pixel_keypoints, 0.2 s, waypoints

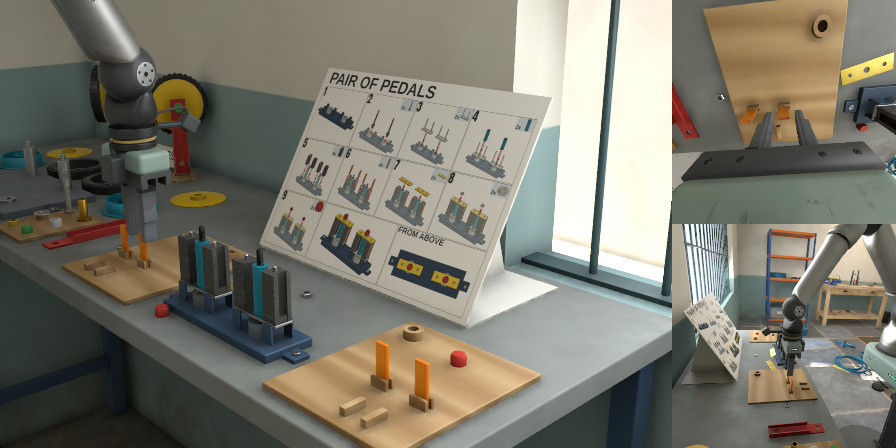R -278 8 1213, 2 95 31, 66 22 -72, 31. Camera 1196, -1 -95 -30

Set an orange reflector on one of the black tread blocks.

R299384500302504491309509509
